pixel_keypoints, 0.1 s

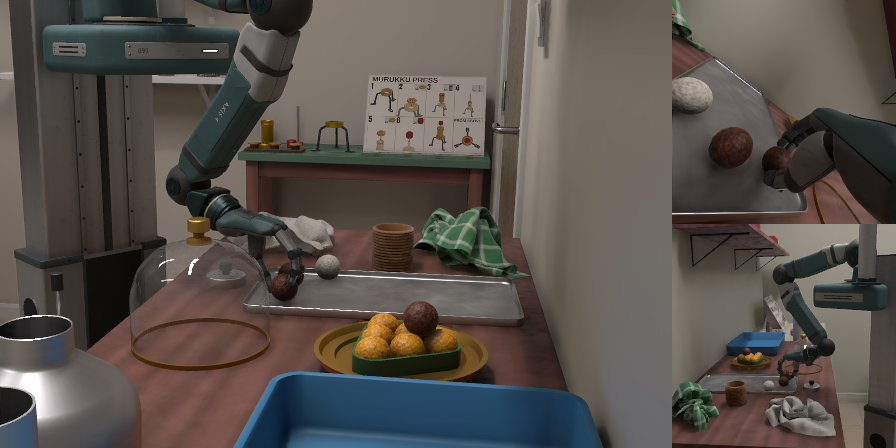R -87 90 1340, 34 94 -4, 75 -30 -59, 39, tips 15 19 125, 21 72 125, 4 73 125. Camera 419, 1 -98 -22

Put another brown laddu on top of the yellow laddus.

R421474499437582496455572503t500508499i500498500m500498499
